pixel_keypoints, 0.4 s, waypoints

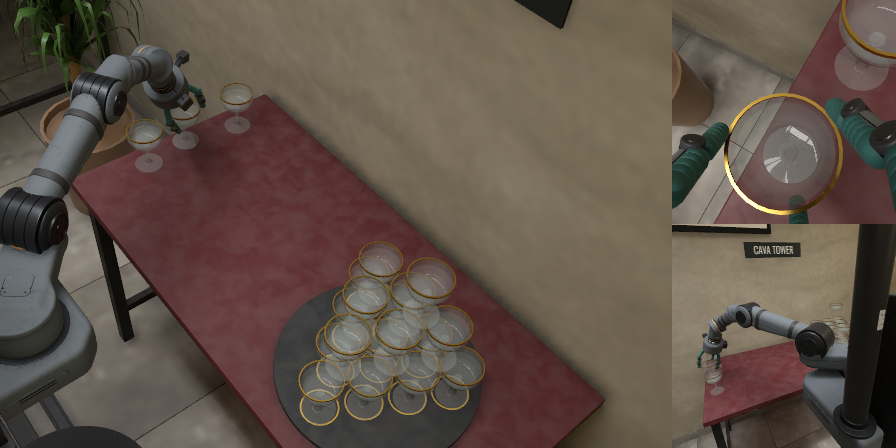R -402 -296 1974, 4 21 98, 94 -33 4, 91. Base. Camera 1416, 8 -66 -75

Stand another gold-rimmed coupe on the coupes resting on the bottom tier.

R336294489329329490365311490 B500500500
